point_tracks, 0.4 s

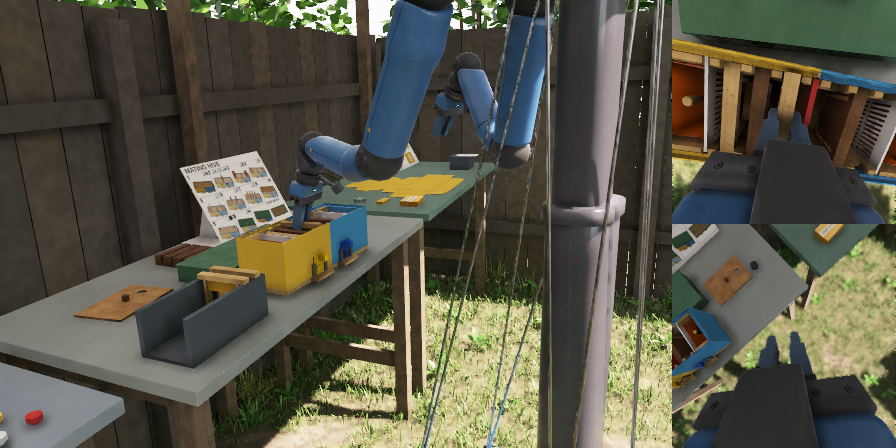R 323 -289 1690, -22 72 66, 86 -17 48, 19. L -99 -1 1495, -18 91 38, 52 -24 82, 19. Base. Camera 505, -6 -97 -25
0: (453.0, 96.5, 1.611)
1: (434.0, 130.7, 1.680)
2: (443.7, 129.6, 1.699)
10: (306.2, 182.0, 1.449)
11: (303.2, 221.1, 1.511)
12: (295.2, 224.5, 1.479)
base: (0.000, 0.000, 0.000)

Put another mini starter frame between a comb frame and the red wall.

0: (452.8, 96.6, 1.611)
1: (433.8, 130.8, 1.681)
2: (443.5, 129.6, 1.700)
10: (308.2, 187.2, 1.451)
11: (301.9, 226.3, 1.506)
12: (297.8, 228.1, 1.490)
